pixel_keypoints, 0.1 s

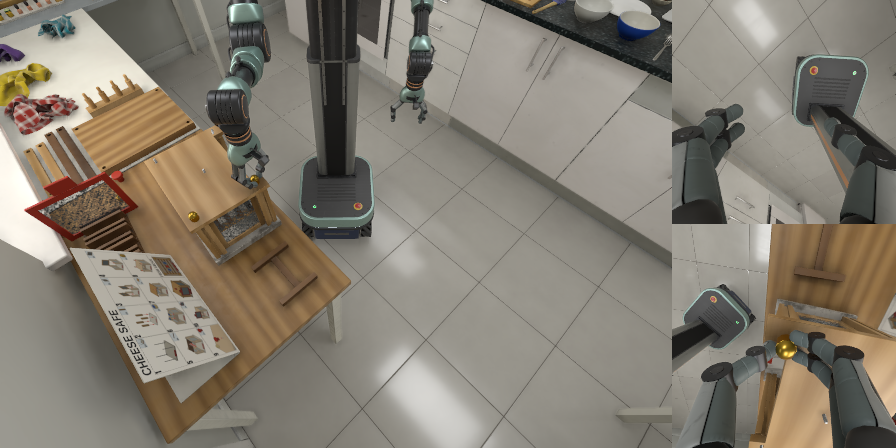R -220 -126 886, 2 51 86, -60 70 -40, 13, tips 0 -16 144, 12 14 146, -12 15 146. L 281 -418 1294, 2 51 86, -100 1 1, 90, tips 0 54 145, 12 -53 147, -12 -53 147. Base. Camera 1734, -2 -51 -86

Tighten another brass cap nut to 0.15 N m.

R407382499423428494415431504t500514494i500488495m500487494 L575303500554342500584341500t500500501i500500500m500500500 B500500500
